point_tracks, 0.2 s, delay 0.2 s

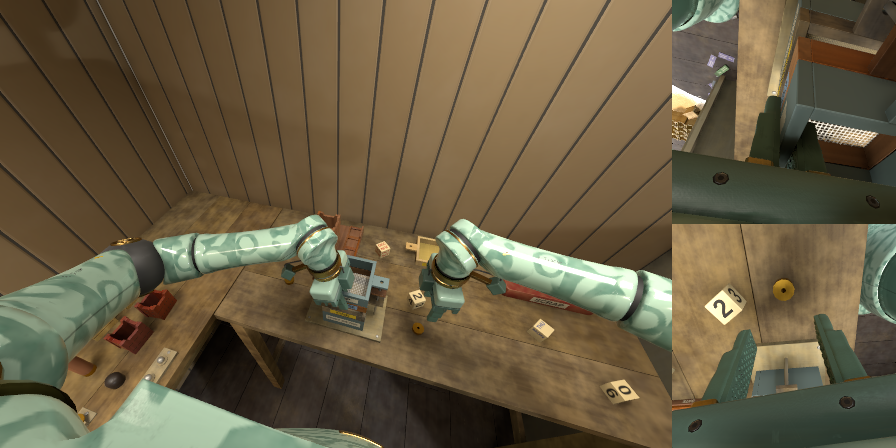R 218 185 577, 0 71 71, -14 70 -70, 50. L 18 182 589, 30 73 61, 28 -68 68, 8. Base. Camera 1535, 0 -71 -71
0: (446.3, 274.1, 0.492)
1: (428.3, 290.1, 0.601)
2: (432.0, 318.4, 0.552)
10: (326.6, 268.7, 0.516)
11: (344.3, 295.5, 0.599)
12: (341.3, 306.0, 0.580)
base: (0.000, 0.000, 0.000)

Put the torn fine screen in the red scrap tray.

0: (440.6, 267.4, 0.475)
1: (420.7, 285.2, 0.583)
2: (423.0, 312.2, 0.538)
10: (312.5, 243.8, 0.471)
11: (333.7, 277.8, 0.551)
12: (331.0, 285.7, 0.537)
